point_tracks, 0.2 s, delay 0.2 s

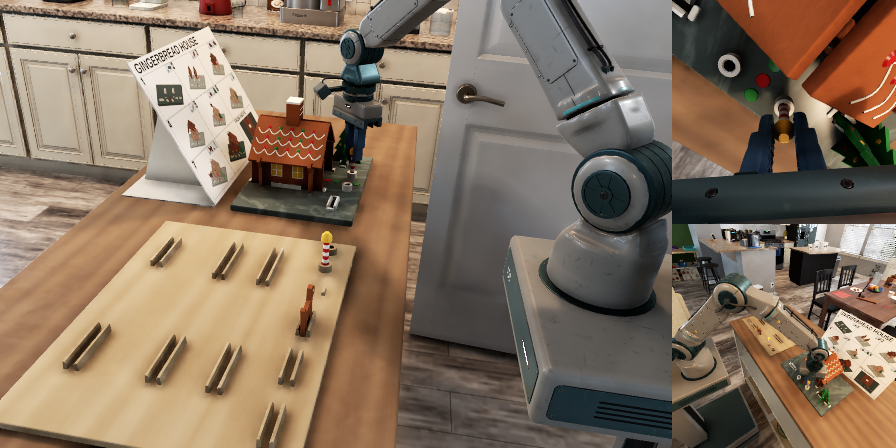R 38 -152 1232, -6 88 47, -58 -42 70, 16. Base. Camera 513, 6 -88 -47
0: (357.0, 97.4, 1.175)
1: (357.9, 155.1, 1.219)
2: (347.7, 149.5, 1.244)
base: (0.000, 0.000, 0.000)

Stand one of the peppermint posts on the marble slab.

0: (357.0, 97.2, 1.175)
1: (360.1, 156.2, 1.213)
2: (345.5, 148.2, 1.250)
